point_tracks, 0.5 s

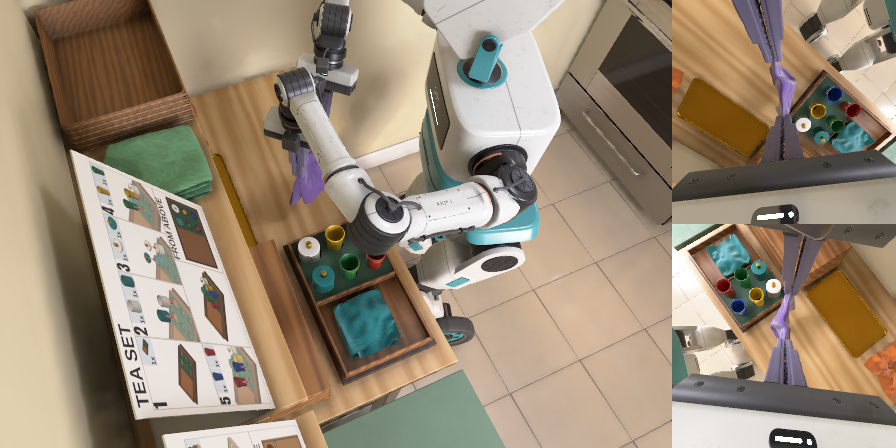R -42 -216 1246, -15 76 63, -94 -31 15, 3. L -81 -121 1195, -3 49 87, 94 31 -14, 3. Base. Camera 1230, 3 -49 -87
0: (324.2, 82.4, 1.170)
1: (321.5, 131.5, 1.244)
2: (312.4, 128.7, 1.248)
10: (296.8, 134.8, 1.090)
11: (303.4, 170.4, 1.193)
12: (293.7, 167.4, 1.196)
base: (0.000, 0.000, 0.000)

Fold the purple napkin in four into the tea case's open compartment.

0: (320.4, 87.1, 1.155)
1: (321.3, 136.7, 1.229)
2: (312.7, 135.5, 1.230)
10: (307.1, 145.2, 1.070)
11: (313.4, 179.5, 1.174)
12: (303.1, 178.1, 1.175)
